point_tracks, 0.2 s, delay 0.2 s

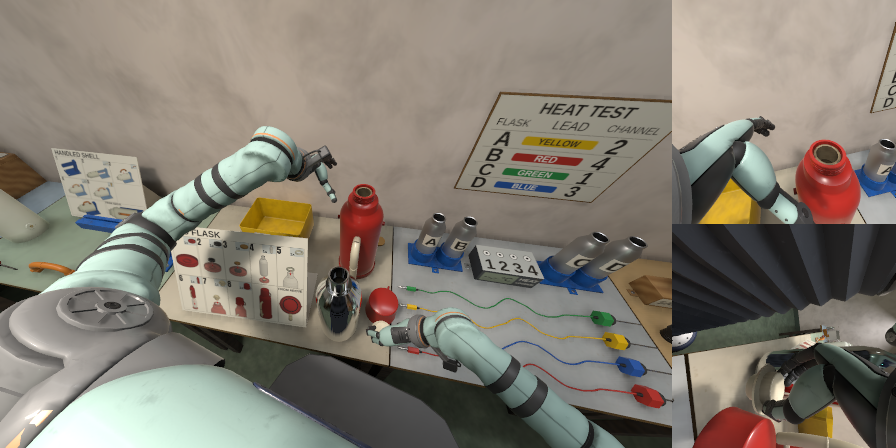R 122 280 589, -9 23 97, -98 16 -13, 31, tips 13 16 104, 18 61 105, 3 59 105. L 0 -99 547, 58 53 61, 3 74 -67, 81, tips 13 30 89, 18 -109 91, 3 -110 92. Base. Head 23 46. Camera 744, -1 -67 -75
0: (398.3, 342.2, 0.473)
1: (390.8, 327.1, 0.592)
2: (372.2, 331.5, 0.586)
3: (0.013, 0.016, 0.104)
4: (0.018, 0.061, 0.105)
5: (0.003, 0.059, 0.105)
10: (301.8, 145.8, 0.473)
11: (335.6, 196.0, 0.513)
12: (334.5, 170.3, 0.580)
13: (0.013, 0.030, 0.089)
14: (0.018, -0.109, 0.091)
15: (0.003, -0.110, 0.092)
base: (0.000, 0.000, 0.000)
head: (0.397, 0.811)

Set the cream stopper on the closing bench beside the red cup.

0: (391.5, 352.1, 0.519)
1: (382.1, 336.9, 0.638)
2: (370.2, 340.9, 0.632)
3: (0.015, 0.037, 0.099)
4: (0.018, 0.046, 0.102)
5: (0.003, 0.055, 0.103)
10: (301.7, 145.6, 0.474)
11: (335.4, 195.8, 0.513)
12: (334.4, 170.2, 0.581)
13: (0.013, 0.030, 0.090)
14: (0.018, -0.108, 0.091)
